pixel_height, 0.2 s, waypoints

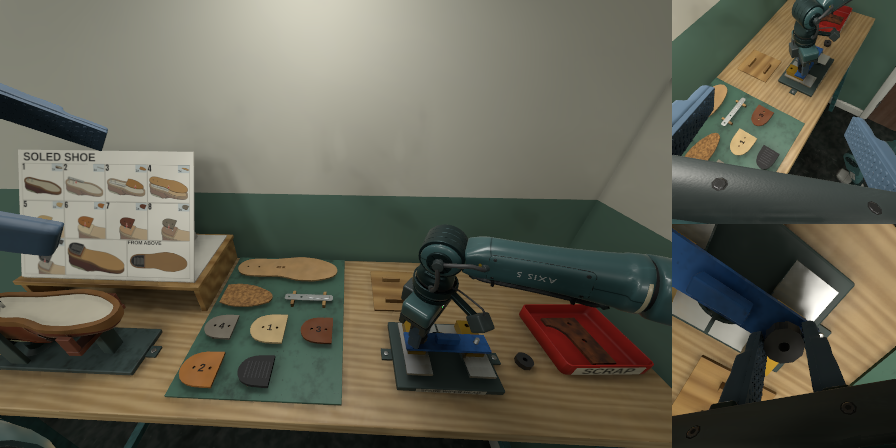R 161 447 308, 0 100 2, -69 2 -72, 31. L -188 66 170, 71 56 42, 35 23 -91, 110. Base. Camera 532, 0 54 84, 100 0 0

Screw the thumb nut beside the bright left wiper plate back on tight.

R418334084500535500469 L062173466 B500500500
